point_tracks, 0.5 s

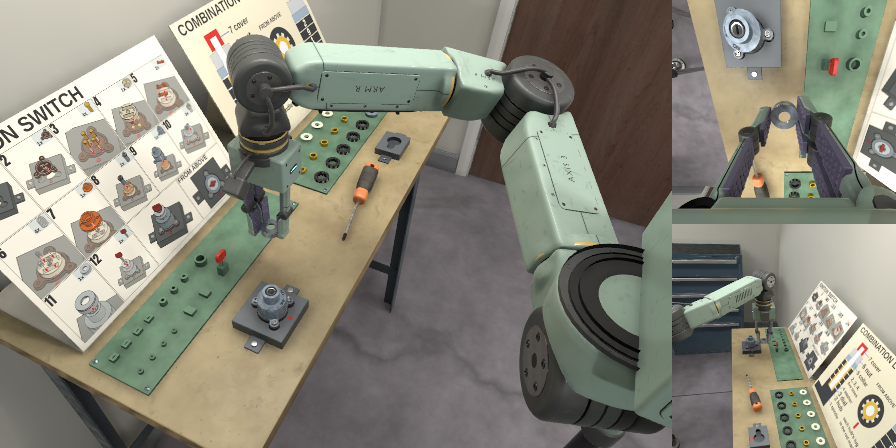R -99 -2 749, -4 70 71, -90 -33 27, 29. Base. Camera 1457, 4 -71 -71
0: (264.7, 158.6, 0.664)
1: (283.8, 226.7, 0.743)
2: (255.9, 216.2, 0.756)
base: (0.000, 0.000, 0.000)

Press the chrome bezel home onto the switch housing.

0: (264.0, 210.7, 0.606)
1: (275.9, 275.5, 0.688)
2: (263.5, 270.4, 0.693)
